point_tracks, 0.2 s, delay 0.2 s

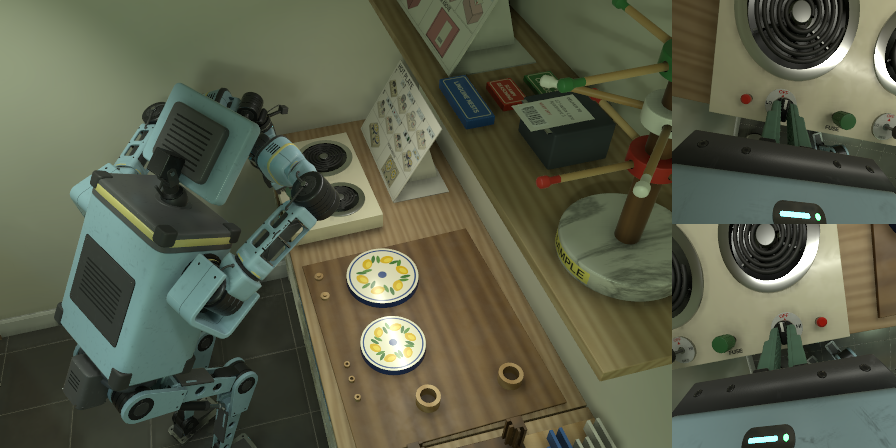R -132 -89 1944, 38 59 71, 24 68 -69, 10. L -183 -234 2093, 38 60 70, 25 67 -70, 10. Base. Camera 1420, -6 -71 -70
0: (274.2, 168.5, 1.859)
1: (290.8, 190.7, 1.955)
2: (292.8, 197.2, 1.934)
10: (262.6, 126.5, 2.008)
11: (280.2, 154.9, 2.082)
12: (278.5, 149.4, 2.104)
base: (0.000, 0.000, 0.000)

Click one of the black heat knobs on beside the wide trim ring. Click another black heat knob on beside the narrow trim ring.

0: (274.6, 171.1, 1.868)
1: (291.5, 194.5, 1.959)
2: (292.8, 198.7, 1.945)
10: (262.8, 129.4, 2.017)
11: (280.1, 156.6, 2.095)
12: (279.0, 153.0, 2.109)
